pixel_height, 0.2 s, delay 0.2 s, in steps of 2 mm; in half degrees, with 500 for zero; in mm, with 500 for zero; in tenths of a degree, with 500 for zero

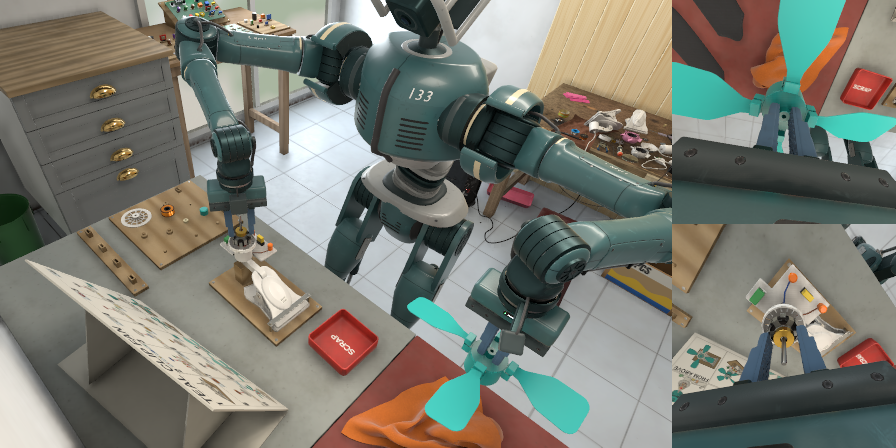R -156 645 689, 1 100 0, 97 -1 23, 31. L 264 539 348, 0 100 1, -74 -1 67, 13. Base. Camera 1615, 5 67 74, 100 -7 0

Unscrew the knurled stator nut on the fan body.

R240228485501603500500 L491349538500500500487 B500500500
